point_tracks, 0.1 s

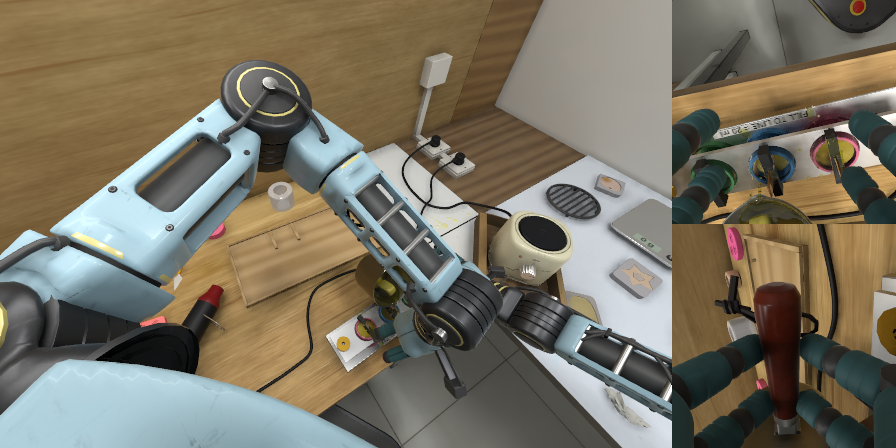R 189 89 597, -55 -27 79, 14 90 41, 15, tips 18 -16 131, 19 16 130, -19 14 130, -19 -13 131. L 129 207 501, -5 51 86, -95 23 -19, 70, tips 19 43 131, 19 -43 131, -19 -43 131, -19 43 131. Base. Head 26 51. Camera 627, 0 -62 -78
0: (476.1, 290.1, 0.502)
1: (423.0, 257.2, 0.590)
2: (423.2, 271.0, 0.604)
3: (0.018, -0.016, 0.131)
4: (0.019, 0.016, 0.130)
5: (-0.019, 0.014, 0.130)
6: (-0.019, -0.013, 0.131)
10: (428.8, 324.6, 0.398)
11: (383.5, 345.5, 0.492)
12: (428.5, 330.2, 0.509)
13: (0.019, 0.043, 0.131)
14: (0.019, -0.043, 0.131)
15: (-0.019, -0.043, 0.131)
16: (-0.019, 0.043, 0.131)
base: (0.000, 0.000, 0.000)
head: (0.450, 0.899)

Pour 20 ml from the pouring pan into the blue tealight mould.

0: (476.2, 291.0, 0.502)
1: (423.3, 260.2, 0.592)
2: (423.3, 268.2, 0.601)
3: (0.019, 0.010, 0.118)
4: (0.019, -0.024, 0.101)
5: (-0.019, -0.024, 0.103)
6: (-0.019, 0.021, 0.109)
10: (428.8, 324.7, 0.398)
11: (383.4, 345.6, 0.492)
12: (428.5, 330.3, 0.509)
